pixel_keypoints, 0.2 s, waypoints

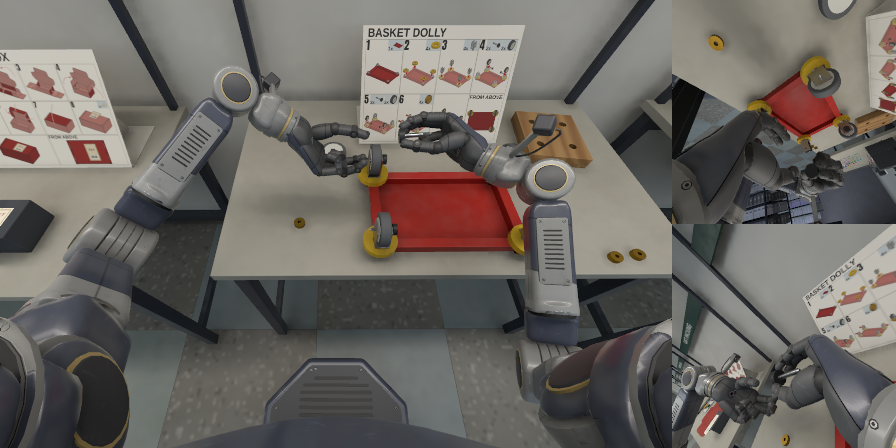R 132 -163 520, -99 4 11, 1 -88 48, 18, tips 15 29 124, 24 63 125, 6 63 125, -10 43 56, -22 42 51. L 48 -145 537, 100 0 0, 0 -64 -77, 40, tips 15 -19 125, 24 -75 125, 6 -75 125, -10 -40 66, -21 -39 60. Base. Head 0 57. Camera 598, 0 -54 -84

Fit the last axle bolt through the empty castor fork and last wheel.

R617381544554389532553376517t501517495i498491497m499492497r500499500l501500500 L462386500525363495523407504t500500500i500500500m500500500r499500500l500500500 B500500500
